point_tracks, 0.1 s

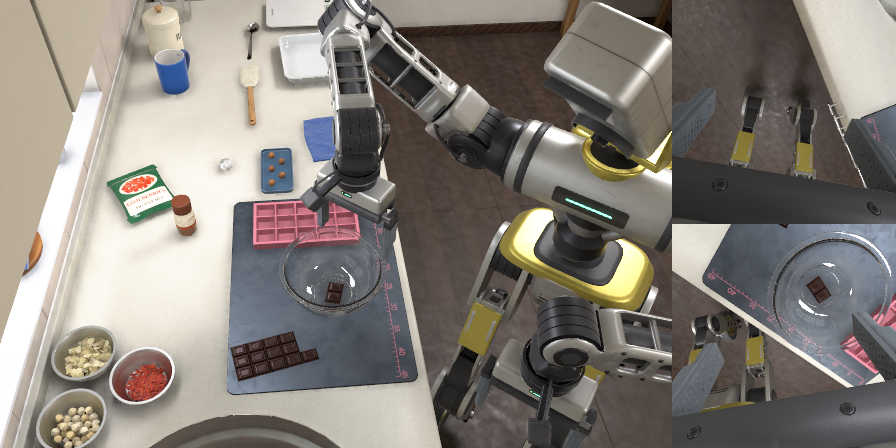R 29 15 1010, 0 68 73, -83 -41 38, 110. L 249 258 829, 0 68 73, -83 -41 38, 110. Base. Camera 1011, 0 -68 -73
0: (355.2, 177.5, 0.922)
1: (388.1, 249.8, 0.985)
2: (320.1, 215.8, 1.034)
10: (546.5, 372.7, 0.741)
11: (478.8, 393.2, 0.854)
12: (571.9, 445.8, 0.804)
base: (0.000, 0.000, 0.000)

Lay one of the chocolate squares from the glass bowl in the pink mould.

0: (354.8, 177.2, 0.922)
1: (387.6, 249.8, 0.985)
2: (320.0, 215.3, 1.035)
10: (546.5, 372.6, 0.741)
11: (478.8, 393.2, 0.854)
12: (571.9, 445.8, 0.804)
